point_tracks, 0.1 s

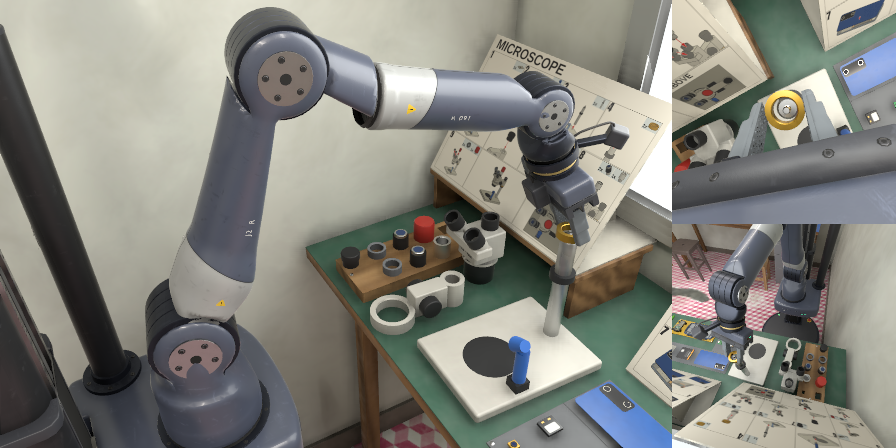R 346 5 888, 43 69 59, 24 54 -80, 39. Base. Camera 766, -6 -82 -57
0: (553.5, 165.4, 0.817)
1: (560.0, 215.5, 0.912)
2: (582.3, 237.5, 0.864)
base: (0.000, 0.000, 0.000)

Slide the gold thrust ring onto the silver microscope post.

0: (552.0, 168.0, 0.817)
1: (561.1, 218.9, 0.908)
2: (579.8, 237.4, 0.868)
